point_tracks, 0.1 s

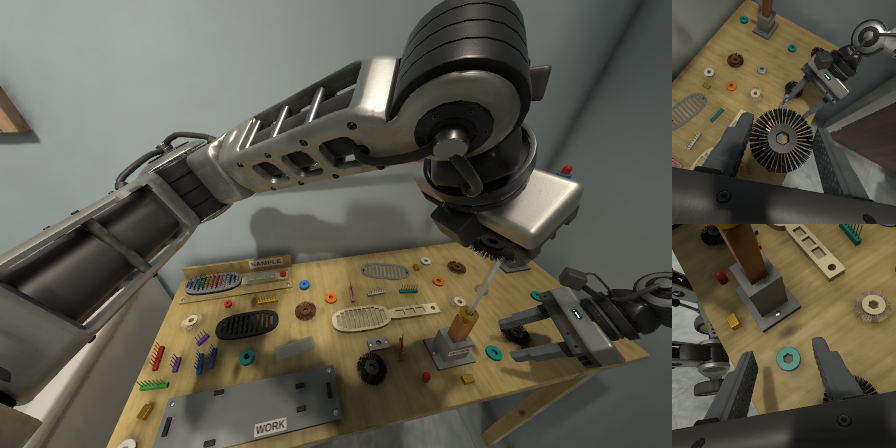R 331 214 433, -65 52 55, 21 -57 80, 52. L 185 15 270, 58 43 69, 48 51 -72, 56. Base. Camera 1247, 0 -82 -58
0: (593.2, 318.7, 0.368)
1: (520.2, 357.5, 0.405)
2: (505.0, 320.5, 0.462)
10: (478.3, 177.7, 0.187)
11: (529.3, 255.4, 0.243)
12: (465.7, 219.2, 0.297)
base: (0.000, 0.000, 0.000)

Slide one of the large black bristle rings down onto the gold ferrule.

0: (593.0, 318.8, 0.368)
1: (520.0, 357.6, 0.405)
2: (504.9, 320.5, 0.462)
10: (479.0, 177.7, 0.187)
11: (528.9, 254.6, 0.244)
12: (466.8, 219.5, 0.297)
